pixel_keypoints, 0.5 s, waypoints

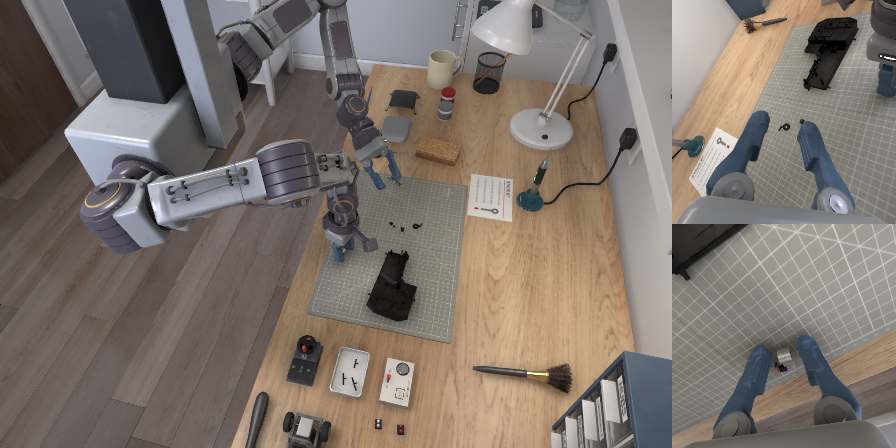R 19 58 1078, 4 65 76, -56 64 -52, 26. L 117 -102 1071, 45 89 -13, -74 45 51, 29. Base. Camera 879, -4 -65 -76

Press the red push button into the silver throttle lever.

R505458458 L526364499542439500559424500 B500500500
